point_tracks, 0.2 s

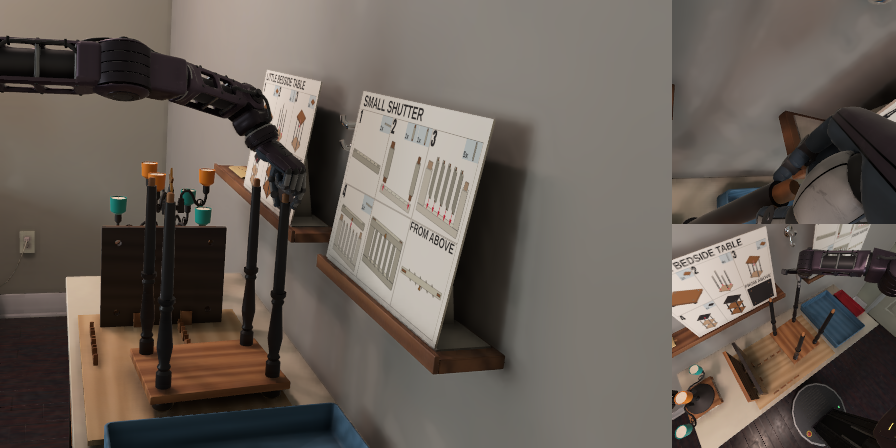R -95 -41 1415, -9 97 22, 94 15 -30, 11, tips 11 22 105, 13 54 106, 5 37 55, -8 33 50, -18 32 45. Base. Camera 707, 9 -97 -23
0: (290.0, 138.5, 1.388)
1: (277.8, 200.1, 1.419)
2: (292.7, 202.4, 1.410)
3: (0.011, 0.022, 0.105)
4: (0.013, 0.054, 0.106)
5: (0.005, 0.037, 0.055)
6: (-0.008, 0.033, 0.050)
7: (-0.018, 0.032, 0.045)
base: (0.000, 0.000, 0.000)

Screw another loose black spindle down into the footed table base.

0: (290.1, 138.5, 1.386)
1: (274.8, 200.5, 1.411)
2: (294.8, 202.0, 1.415)
3: (0.012, 0.017, 0.105)
4: (0.013, 0.060, 0.106)
5: (0.005, 0.037, 0.059)
6: (-0.008, 0.033, 0.052)
7: (-0.018, 0.033, 0.047)
